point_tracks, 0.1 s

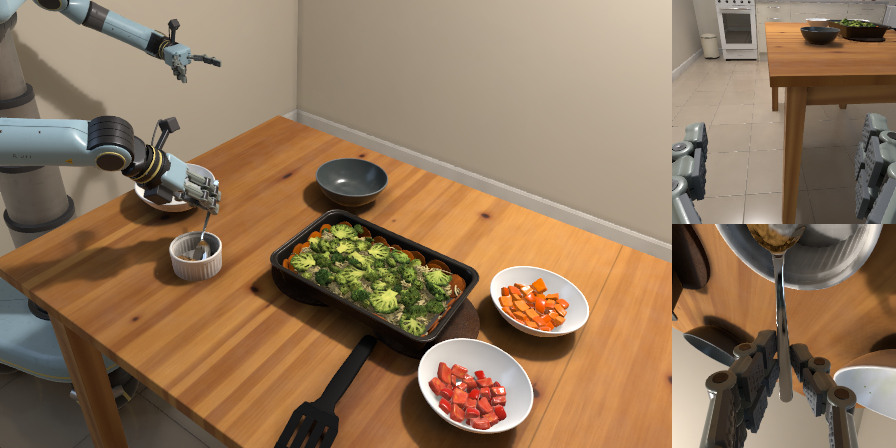R -233 -38 1038, 49 37 79, -87 14 47, 11. L -385 -448 1629, 75 48 -46, -65 43 -62, 104. Camera 1418, 6 -80 -59
0: (161.7, 174.2, 0.943)
1: (215.5, 201.2, 1.031)
2: (202.8, 203.8, 1.046)
10: (176.9, 55.0, 1.684)
11: (185.1, 74.7, 1.590)
12: (219.2, 63.4, 1.667)

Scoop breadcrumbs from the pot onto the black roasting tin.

0: (153.6, 173.1, 0.955)
1: (207.8, 202.8, 1.038)
2: (196.8, 205.9, 1.052)
10: (176.8, 54.9, 1.684)
11: (185.0, 74.7, 1.590)
12: (219.2, 63.4, 1.667)
